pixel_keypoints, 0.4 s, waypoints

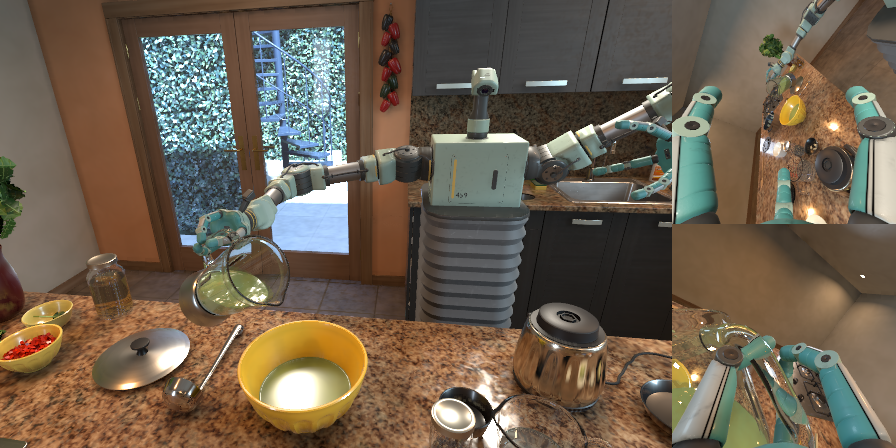R -270 35 770, -27 25 -93, -96 -10 25, 9, tips 0 -20 150, 2 2 143, -12 10 147. L 591 -126 788, -97 17 17, 19 6 98, 142, tips 0 82 147, 71 -41 147, -71 -41 147. Camera 666, -3 -93 -37

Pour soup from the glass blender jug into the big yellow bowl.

R404495480380525483369521480t500497502i500500500m501492499 L844391501761420501804395501
